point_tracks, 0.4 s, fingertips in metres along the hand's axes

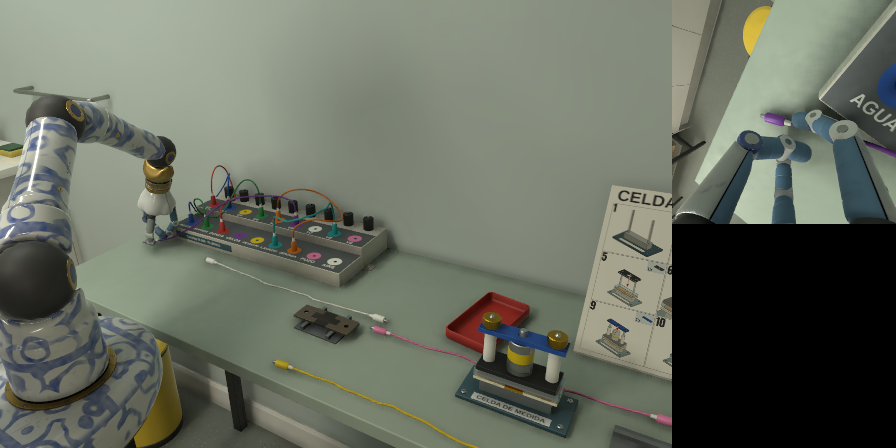R -475 32 1437, -23 81 54, 83 45 -33, 24, tips 0 21 120, 17 9 146, -17 9 147. Base. Camera 626, -5 -91 -41
0: (156.2, 196.8, 1.372)
1: (147.9, 231.2, 1.444)
2: (159.9, 238.9, 1.429)
3 thumb: (0.000, 0.021, 0.120)
4 index: (0.017, 0.009, 0.146)
5 middle: (-0.017, 0.009, 0.147)
base: (0.000, 0.000, 0.000)

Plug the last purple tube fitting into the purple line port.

0: (158.2, 205.0, 1.357)
1: (143.4, 234.7, 1.430)
2: (155.8, 244.3, 1.422)
5 middle: (-0.017, 0.009, 0.146)
